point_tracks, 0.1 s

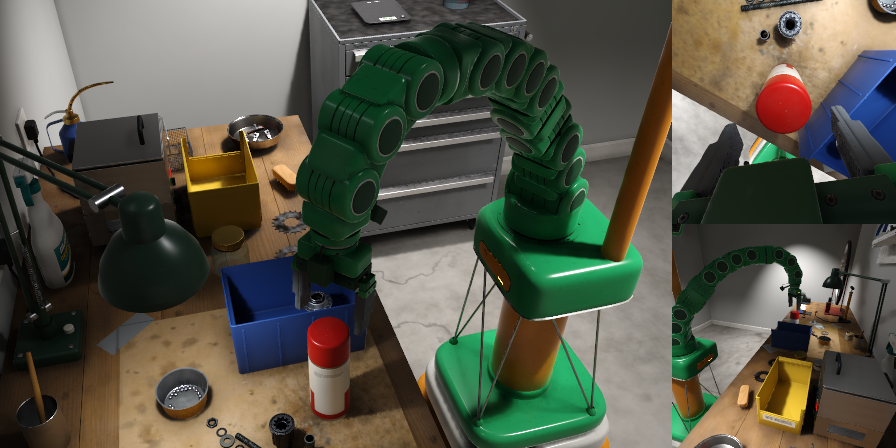R -6 127 965, -4 83 55, -85 -31 41, 90. Camera 898, -1 -79 -61
0: (333.9, 242.7, 0.899)
1: (363.5, 323.7, 0.942)
2: (299.4, 296.0, 0.987)

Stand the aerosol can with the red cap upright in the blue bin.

0: (333.1, 248.9, 0.904)
1: (362.6, 329.2, 0.947)
2: (298.9, 301.5, 0.993)
